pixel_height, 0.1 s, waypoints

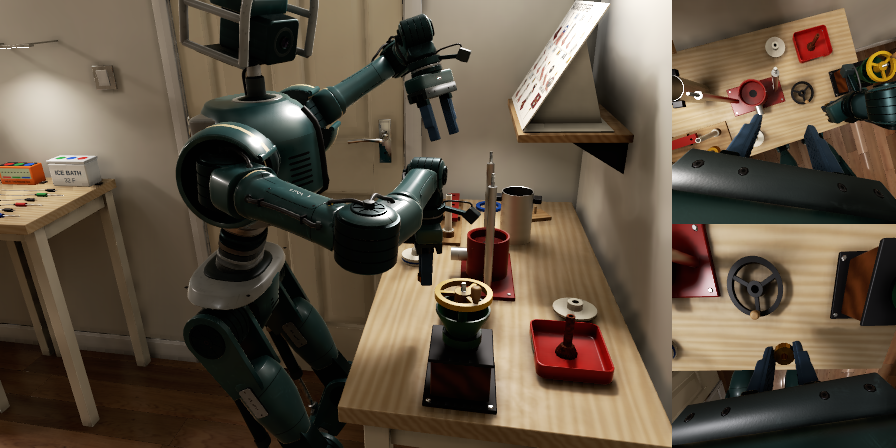R 147 509 937, 0 100 1, -3 1 -100, 25. L 210 265 1108, 25 94 -24, -69 0 -73, 60. Base. Camera 633, -2 38 92, 100 6 0

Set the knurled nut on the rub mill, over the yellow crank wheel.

R442260199499484500475 L443130368500501499500 B500500500
